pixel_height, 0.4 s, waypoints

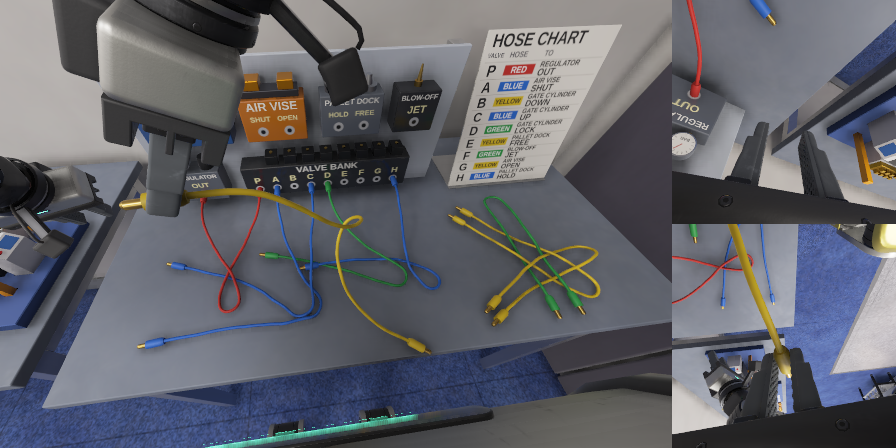R -132 137 140, -49 86 -15, 30 0 -95, 13. L -427 335 285, -22 87 44, -89 0 -45, 30. Base. Head -7 52. Camera 513, 0 79 62, 100 0 0

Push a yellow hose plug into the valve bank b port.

R130156377500558501487 L090213178500500500500 B500500500 E500499
